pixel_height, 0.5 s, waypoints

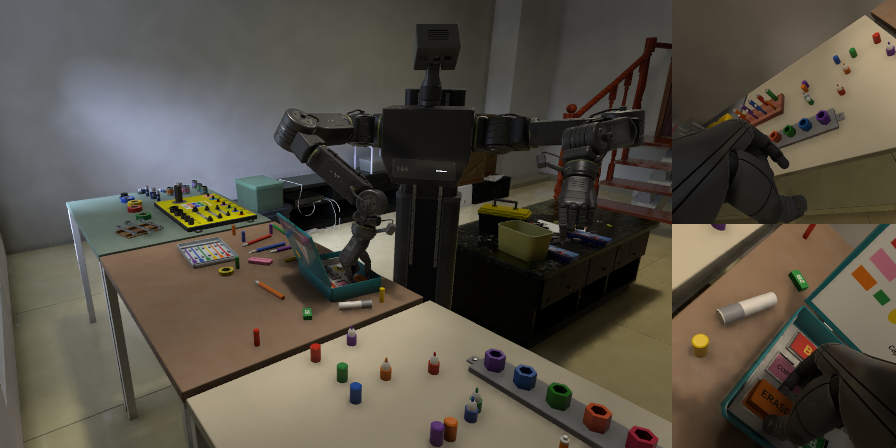R 65 495 1053, 29 94 15, -85 33 -41, 12, tips 12 22 104, 13 55 105, 6 38 53, -8 36 47, -18 35 43. L 455 300 847, 0 100 -1, 46 1 89, 19, tips 12 -17 104, 13 -61 105, 5 -37 62, -8 -34 55, -18 -32 50. Base. Camera 517, 0 31 95, 100 0 0

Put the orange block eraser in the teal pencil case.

R360279021500500500503t500498500i500502500r500500500l500500500 L563234217500500500501t500500500i500500500m500500499r500500500l500500499 B500500500
